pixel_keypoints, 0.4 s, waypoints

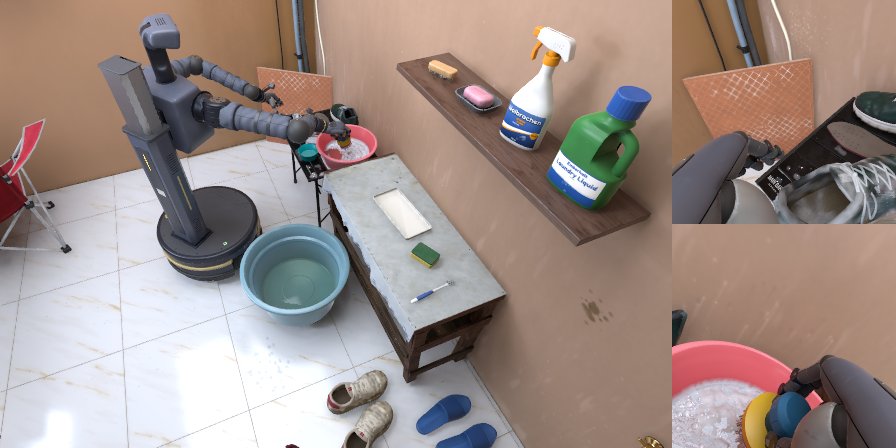R 31 -430 1979, 34 47 81, 90 -41 -14, 22, tips 15 29 123, 23 66 125, 6 66 124, -10 43 56, -22 42 51. L -303 -613 2131, 47 59 65, -5 76 -65, 96, tips 15 12 123, 21 -104 125, 4 -106 126, -12 -107 122, -28 -102 104. Base. Camera 1847, -1 -65 -76

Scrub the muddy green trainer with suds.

R497362524502386522507382523t503526490i498486495m499486494r500500500l501500500 L430302500t500500501i500499500m500500500r500501500l499497498 B500500500
